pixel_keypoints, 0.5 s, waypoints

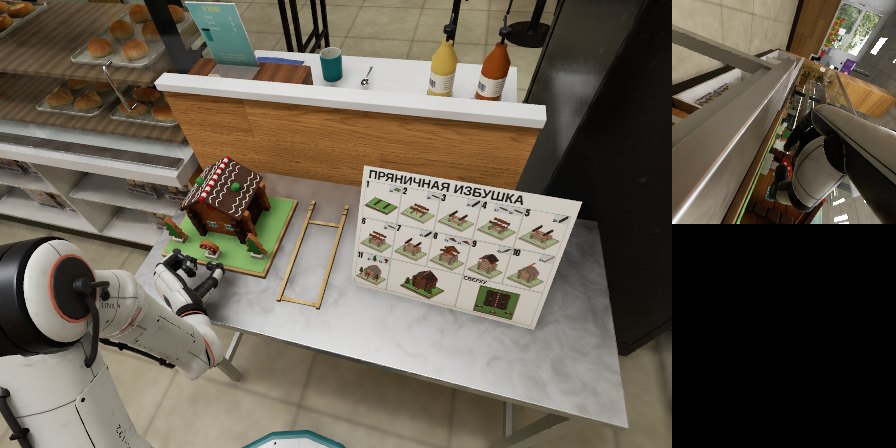R -335 91 953, 24 -57 78, -97 -15 18, 14, tips 24 42 155, 24 92 157, 9 62 105, -14 57 94, -30 55 85. Base. Camera 837, -9 -60 -80

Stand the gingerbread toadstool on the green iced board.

R339604495371554496362551494t500499500i500500500m500500500r500501500l500500500 B500500500
